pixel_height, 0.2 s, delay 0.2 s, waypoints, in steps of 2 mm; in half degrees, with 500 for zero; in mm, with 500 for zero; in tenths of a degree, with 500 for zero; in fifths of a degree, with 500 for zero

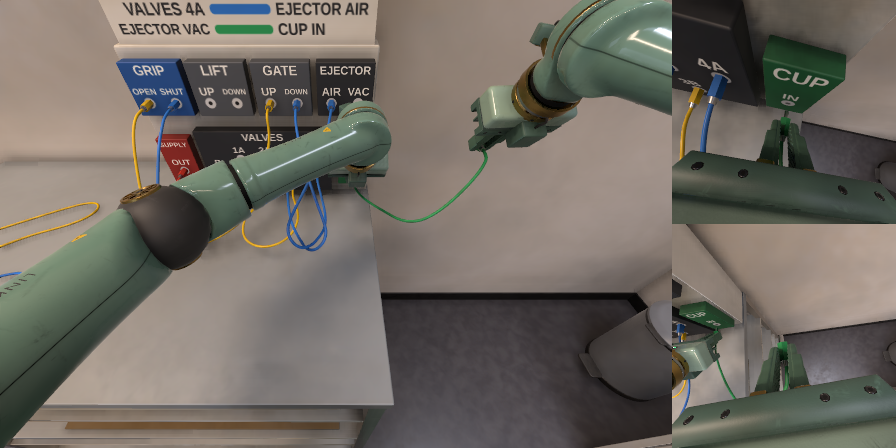R 245 243 425, -4 82 57, 100 0 8, 12. L 39 377 508, 0 81 58, 100 0 0, 12. Base. Head 0 46. Camera 1288, 0 72 69, 100 0 0

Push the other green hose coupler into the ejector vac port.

R481141522500500500488 L352175455509501500488 B500500500 E500495
